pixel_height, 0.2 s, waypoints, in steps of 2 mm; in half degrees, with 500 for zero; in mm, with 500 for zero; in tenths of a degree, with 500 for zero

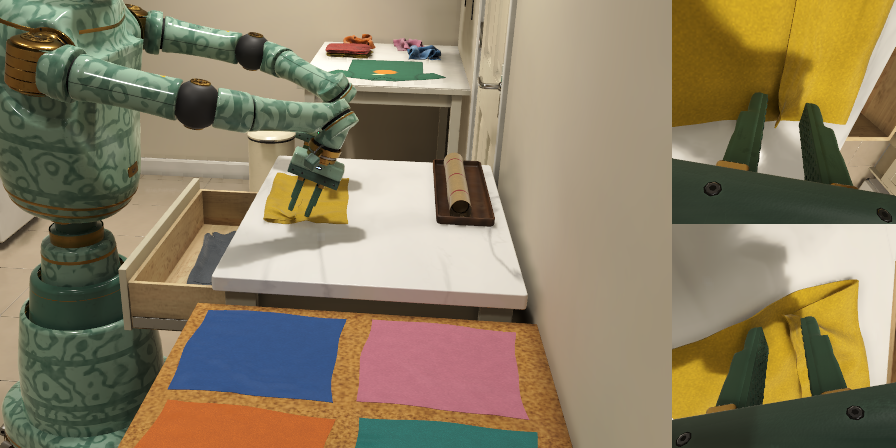R -66 599 1532, -35 94 1, -93 -35 4, 26. L -62 598 1788, -35 94 2, -94 -35 4, 26. Base. Camera 1461, 1 38 92, 100 -2 0

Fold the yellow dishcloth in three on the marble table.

R307207431500500490500 L313169432500500490500 B500500500
